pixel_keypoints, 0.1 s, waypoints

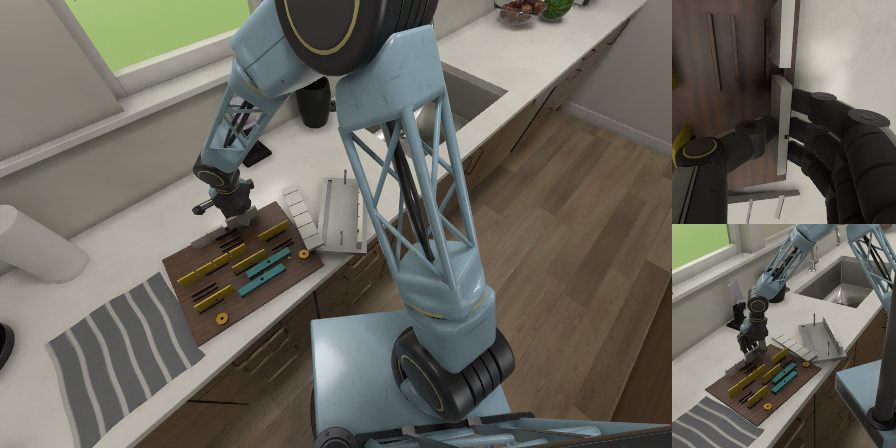R -301 -30 863, -15 37 92, -57 -79 23, 4, tips 0 -17 175, 30 10 177, 0 10 177, -30 10 177. Camera 1677, 0 -55 -83

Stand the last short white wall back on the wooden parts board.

R397460512405490511403485509t500527486i500488495m500488495r500488495
